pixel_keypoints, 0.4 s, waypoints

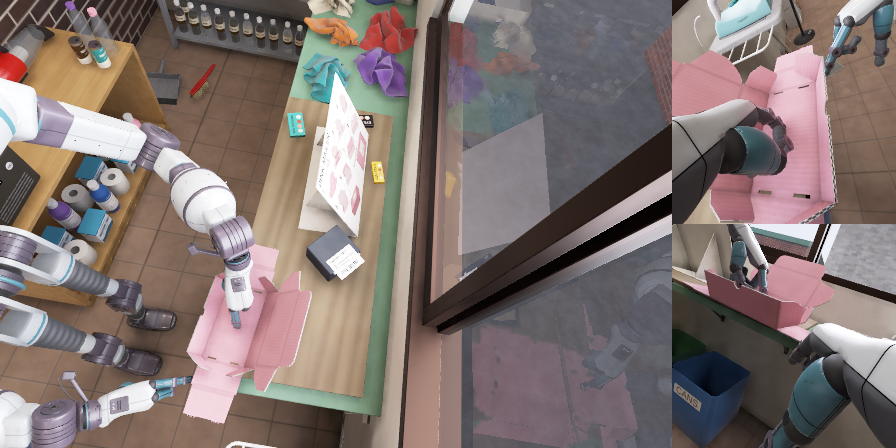R -465 434 1042, 25 13 96, 95 -20 -22, 85, tips 21 -14 152, 22 129 153, 9 54 93. L -273 206 1084, -15 28 95, -24 -94 24, 0, tips 44 -96 117, 40 -136 150, 7 -50 80. Base. Camera 1949, 11 -43 -90

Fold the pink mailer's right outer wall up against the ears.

R303764482321746485355738481t500500500i501500500m500500500 L399602506403601506404612507t500501501i500503501m500500500
